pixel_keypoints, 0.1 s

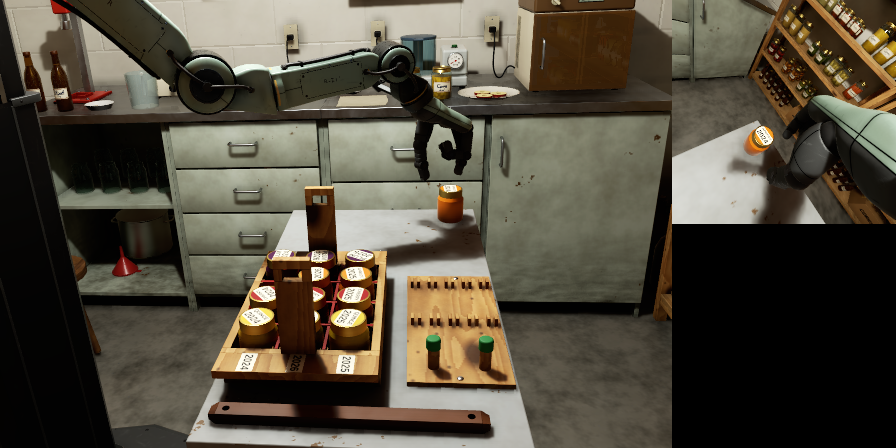R 220 -113 1294, 4 92 38, 94 -16 31, 37, tips 20 17 149, 19 95 150, 8 53 89, -13 48 80. Base. Camera 531, -5 -92 -38

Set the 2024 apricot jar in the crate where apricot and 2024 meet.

R612333524597419524623414524t500500500i500499500m500499499r500500500 B500500500
